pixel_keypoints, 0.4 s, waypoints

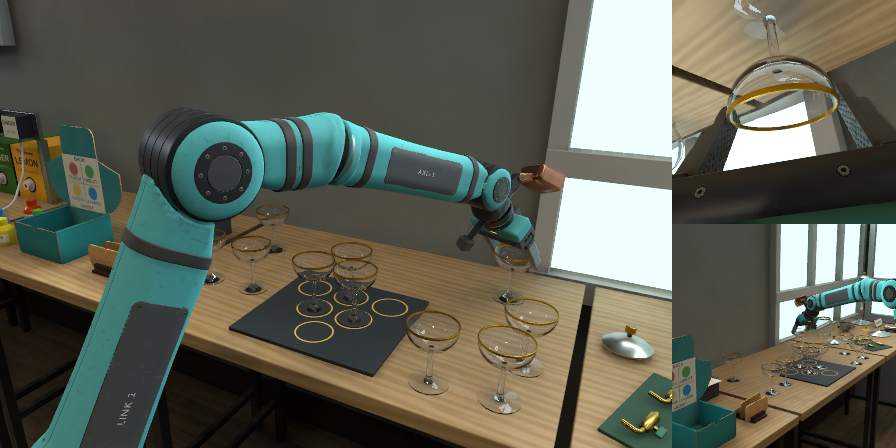R 378 62 1096, 49 60 63, -60 -28 75, 85. Camera 540, 1 -94 -34

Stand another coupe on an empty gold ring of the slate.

R652469483691533487650512483
